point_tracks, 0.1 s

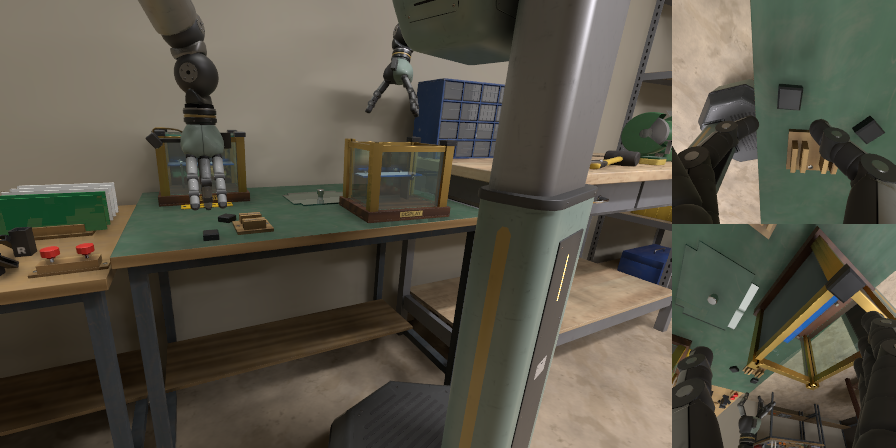R 174 -360 1041, -18 98 2, 89 17 -43, 126, tips 0 -75 145, 23 74 147, 0 74 147, -23 74 147. L -265 -53 686, -2 96 28, -38 -27 88, 45, tips 0 33 145, 23 -102 129, 0 -30 146, -23 -102 129. Base. Camera 1027, 3 -96 -29
0: (397.8, 69.4, 1.038)
1: (368.9, 107.1, 1.072)
2: (413.8, 108.3, 1.009)
3: (0.000, -0.075, 0.145)
4: (0.023, 0.074, 0.147)
5: (0.000, 0.074, 0.147)
6: (-0.023, 0.074, 0.147)
10: (201.2, 137.2, 0.652)
11: (205.8, 194.2, 0.715)
12: (207.0, 200.7, 0.657)
13: (0.000, 0.033, 0.145)
14: (0.023, -0.102, 0.129)
15: (0.000, -0.030, 0.146)
16: (-0.023, -0.102, 0.129)
base: (0.000, 0.000, 0.000)

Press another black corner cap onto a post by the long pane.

0: (397.8, 69.6, 1.038)
1: (368.9, 107.3, 1.073)
2: (413.8, 108.4, 1.010)
10: (202.2, 150.9, 0.659)
11: (206.5, 206.0, 0.723)
12: (207.8, 213.6, 0.665)
13: (0.000, 0.032, 0.145)
14: (0.023, -0.102, 0.130)
15: (0.000, -0.031, 0.146)
16: (-0.023, -0.102, 0.130)
base: (0.000, 0.000, 0.001)
